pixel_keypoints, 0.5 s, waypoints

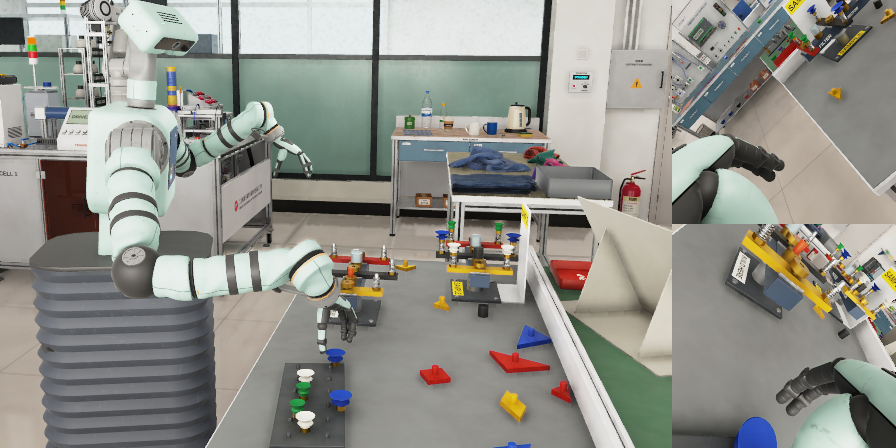R -1 223 1342, -1 97 23, 62 -18 77, 59, tips 13 3 105, 20 75 105, 5 74 105. L -132 -147 2118, -1 97 23, -100 -2 4, 81, tips 13 10 103, 18 -89 104, 3 -90 105. Base. Camera 1382, 1 -97 -23

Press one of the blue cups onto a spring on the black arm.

R499602504488699508509682500t500507500i500493500m500491500 L455366500 B500500500
